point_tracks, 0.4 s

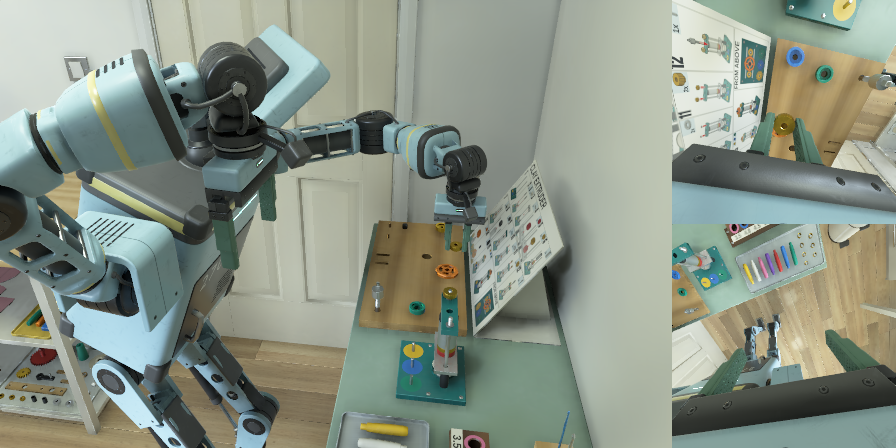R -113 13 745, 2 85 52, -30 50 -81, 110. L 279 48 1309, 2 85 53, -98 -8 18, 27. Base. Camera 904, -2 -85 -52
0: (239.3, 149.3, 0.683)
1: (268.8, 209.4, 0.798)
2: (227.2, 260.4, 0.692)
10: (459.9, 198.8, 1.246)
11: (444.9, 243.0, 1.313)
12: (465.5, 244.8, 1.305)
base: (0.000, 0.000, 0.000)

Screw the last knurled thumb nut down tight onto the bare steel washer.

0: (239.0, 149.6, 0.683)
1: (268.6, 209.6, 0.798)
2: (227.0, 260.6, 0.692)
10: (460.0, 205.9, 1.150)
11: (450.1, 254.9, 1.211)
12: (459.2, 254.1, 1.213)
